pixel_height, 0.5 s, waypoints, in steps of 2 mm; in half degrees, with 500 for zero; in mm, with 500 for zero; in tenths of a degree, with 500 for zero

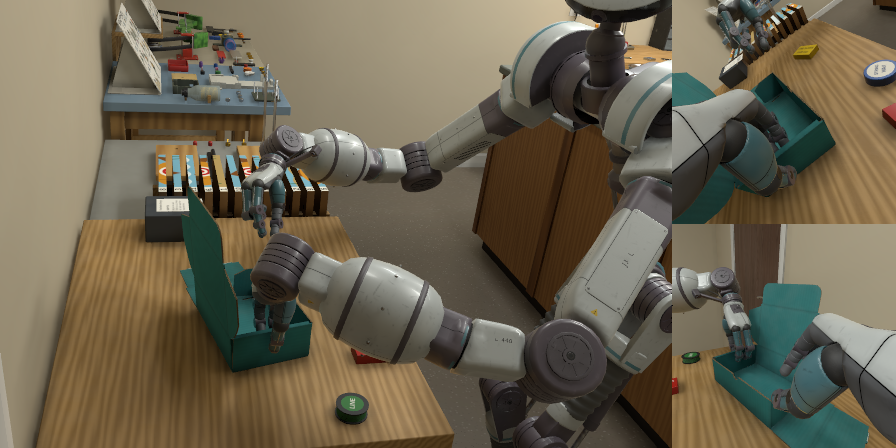R -87 666 1344, 20 77 -60, -58 -40 -71, 11, tips 21 36 153, 23 80 155, 9 54 93. L -49 745 1064, -1 100 3, 29 4 -96, 26, tips 21 -35 153, 30 -81 154, 6 -81 154. Base. Camera 1610, 4 43 90, 100 -9 0

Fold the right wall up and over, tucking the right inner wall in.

R257222453493533440499i500500500m500500500 L271334433500500500501t500500500i500500500m500501500 B500500500
